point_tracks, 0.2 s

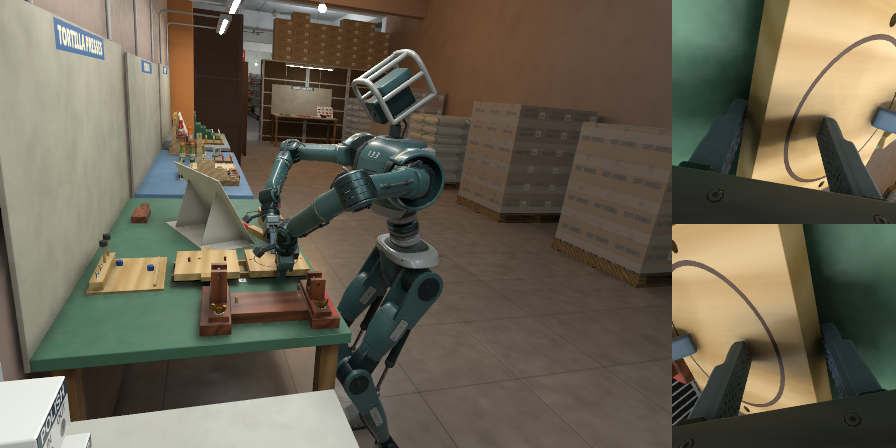R -223 101 1514, 10 95 -29, -28 30 91, 56. L -181 144 1384, -23 60 77, -18 -80 57, 56. Base. Camera 1387, 8 -95 -29
0: (269.5, 219.4, 1.548)
1: (273.1, 249.2, 1.479)
2: (270.0, 254.4, 1.548)
10: (283.9, 247.2, 1.292)
11: (277.3, 258.0, 1.406)
12: (279.9, 278.4, 1.362)
base: (0.000, 0.000, 0.000)

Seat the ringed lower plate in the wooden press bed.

0: (269.8, 219.3, 1.542)
1: (273.4, 249.1, 1.473)
2: (270.3, 254.4, 1.540)
10: (283.6, 246.0, 1.296)
11: (277.1, 256.6, 1.410)
12: (279.5, 276.6, 1.368)
